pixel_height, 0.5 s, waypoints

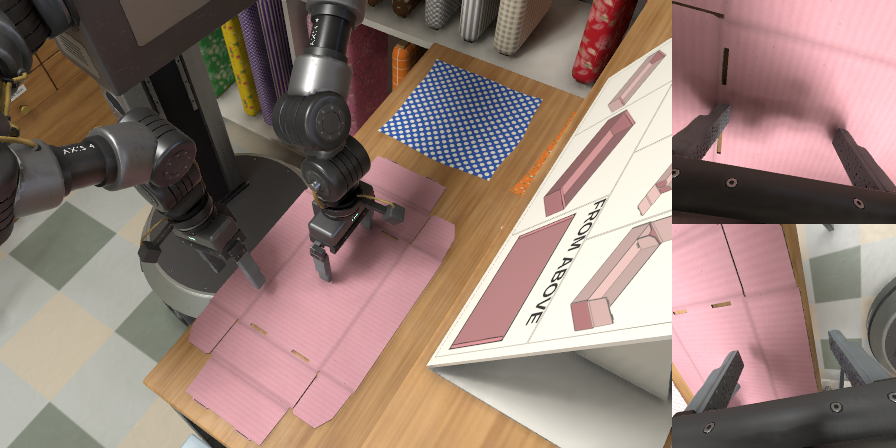R -226 858 497, 30 93 -21, -77 37 53, 91. L -50 872 543, 1 100 0, -57 0 -82, 110. Base. Camera 887, -6 83 56, 100 8 0

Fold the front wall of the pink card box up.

R237273022496500495500 L341246010500500501500 B500500500
